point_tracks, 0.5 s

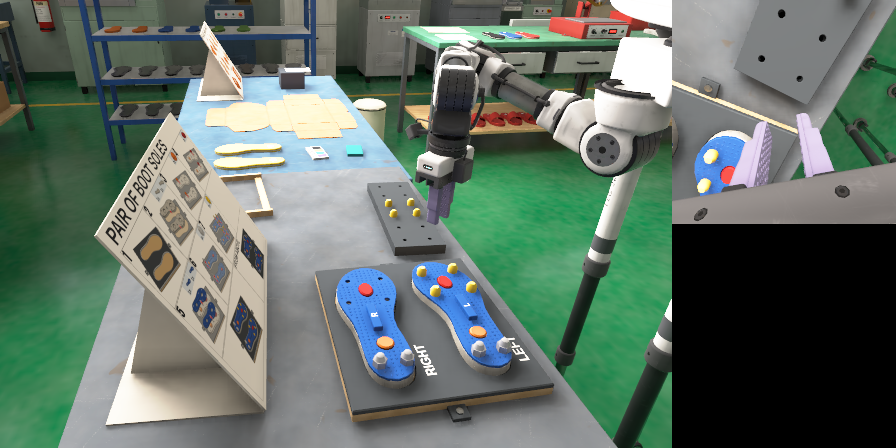R 187 -19 911, -2 88 48, 68 -34 65, 25. Base. Camera 510, 2 -88 -48
0: (446.1, 150.3, 0.853)
1: (430.7, 216.8, 0.896)
2: (444.3, 208.7, 0.926)
base: (0.000, 0.000, 0.000)

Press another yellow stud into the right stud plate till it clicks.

0: (426.0, 134.7, 0.969)
1: (412.8, 194.4, 1.012)
2: (426.2, 187.3, 1.043)
